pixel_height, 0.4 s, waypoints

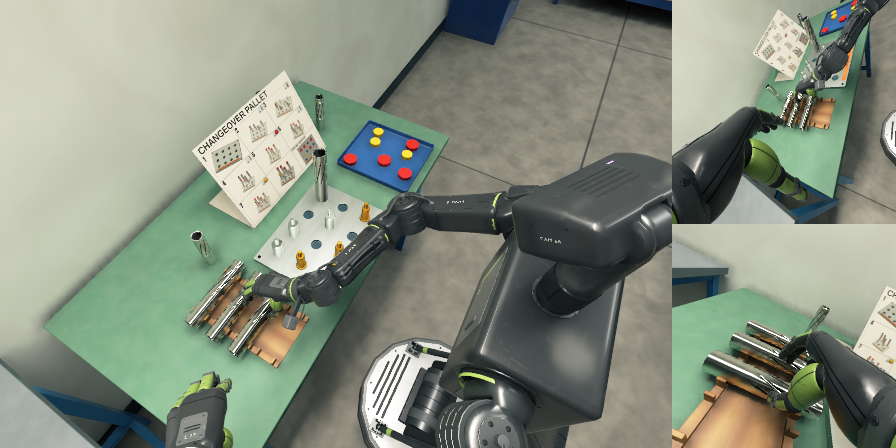R -198 902 347, -38 92 -13, -83 -28 48, 53, tips 15 13 125, 24 81 125, 6 80 125, -10 40 66, -21 39 60. L -170 640 60, 0 100 1, 25 1 -97, 96, tips 15 12 123, 21 -106 124, 4 -106 125, -13 -107 122, -28 -104 102. Base. Camera 977, 0 83 56, 100 0 0

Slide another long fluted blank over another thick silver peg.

R262312032499500501499t500500500i500500500m501501500r500500500l500500500 L226423337500500500500 B500500500
